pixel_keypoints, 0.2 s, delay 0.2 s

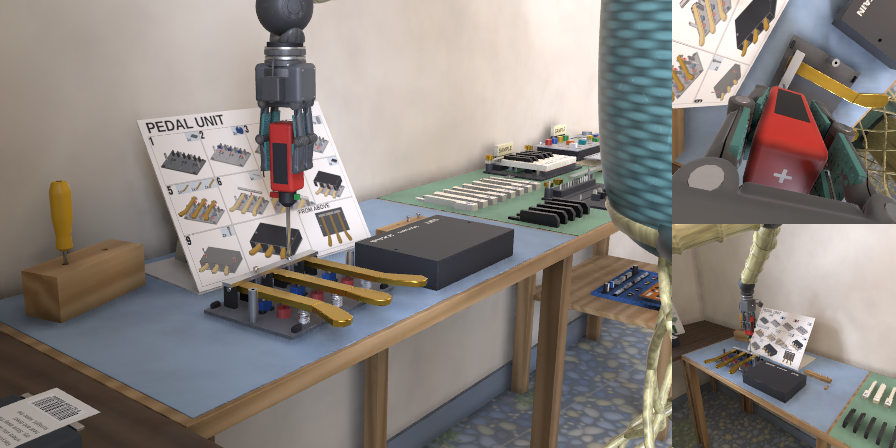R -77 -103 1245, 0 97 25, 90 11 -42, 42. Camera 432, 0 -97 -26

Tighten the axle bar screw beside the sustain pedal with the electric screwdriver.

R449291501436404500464409503
